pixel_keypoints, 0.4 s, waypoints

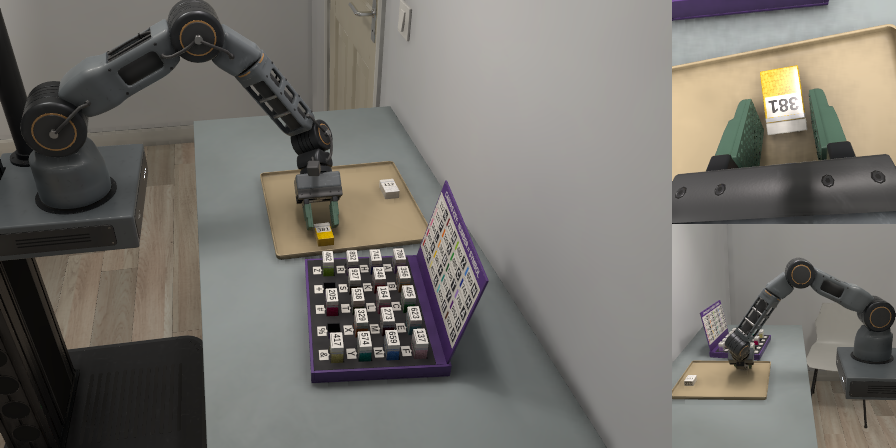R -29 -3 1317, 13 98 -17, -98 10 -17, 43. Base. Camera 804, 2 -81 -59

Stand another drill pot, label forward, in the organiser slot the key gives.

R479419502497497501475500503 B500500500
